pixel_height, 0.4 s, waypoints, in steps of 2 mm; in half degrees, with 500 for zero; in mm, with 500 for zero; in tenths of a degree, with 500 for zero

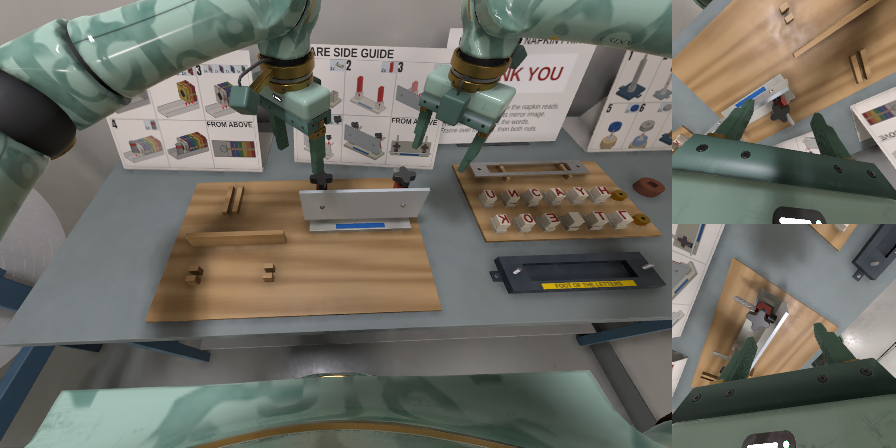R 185 288 352, 0 100 -1, 73 0 -68, 80. L -64 284 344, -1 100 0, -73 -1 68, 80. Base. Camera 1385, 0 82 57, 100 0 0

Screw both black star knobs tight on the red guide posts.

done
